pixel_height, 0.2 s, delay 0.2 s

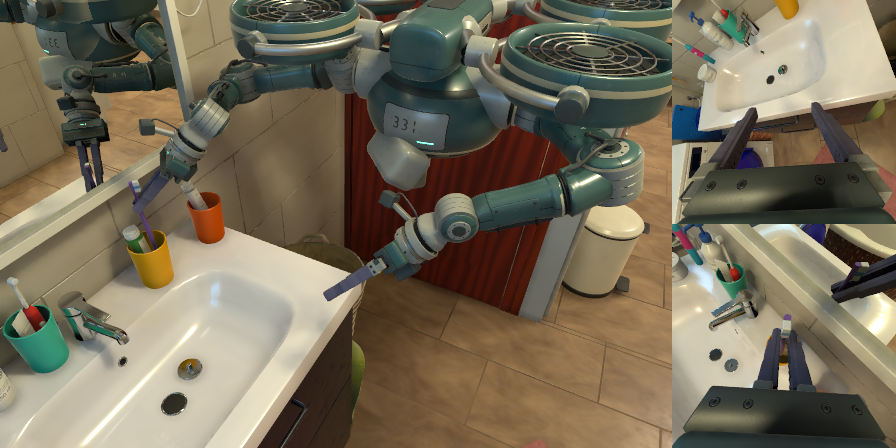R -393 569 771, -69 70 -21, -29 0 96, 10. L 7 606 581, -74 67 4, 43 42 80, 80. Camera 778, -1 63 78, 100 1 0

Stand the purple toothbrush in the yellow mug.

R145225152500500499497 L342285172
